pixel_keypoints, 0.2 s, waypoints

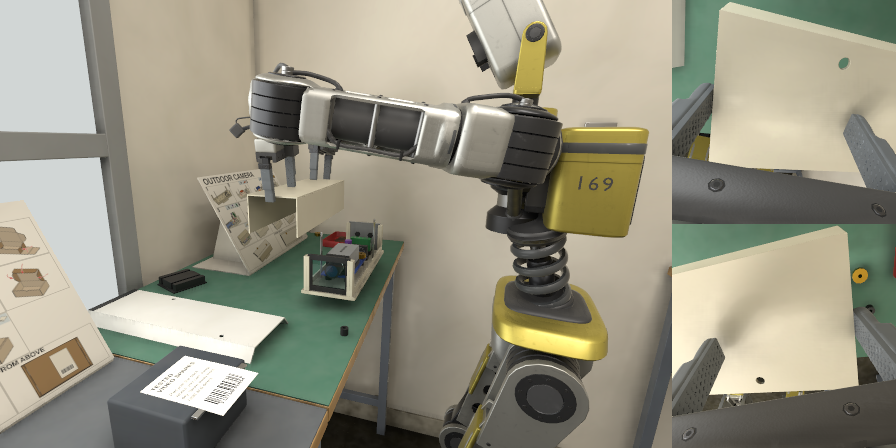R -46 -138 1044, -7 100 7, 30 -4 95, 102. L -124 -80 802, 4 92 39, 29 -38 88, 102. Base. Camera 368, 2 -97 -23

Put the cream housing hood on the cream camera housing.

R496358497487415500499422492 L458345501471416499453438509 B500500500
